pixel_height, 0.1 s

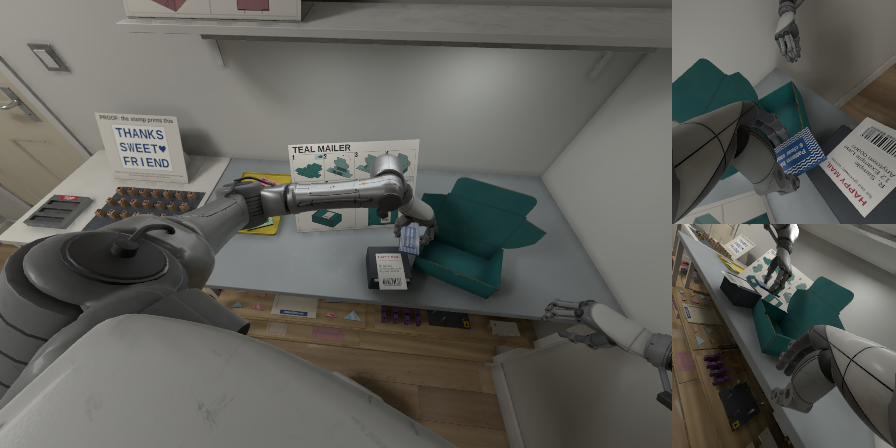R 545 633 177, -14 96 24, -48 -28 83, 28, tips 15 28 134, 26 72 135, 7 72 135, -11 43 71. L 220 592 415, -1 100 0, -98 -1 21, 53, tips 13 -14 134, 26 -83 135, 7 -83 136, -11 -47 60. Base. Head 28 52. Camera 718, 0 79 62, 100 0 0

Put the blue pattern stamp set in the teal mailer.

R556324085500500500500t500500500m500500500r500501500 L429240124500509499485t501484498i499508499m499508498r500500500 B500500500 E500500
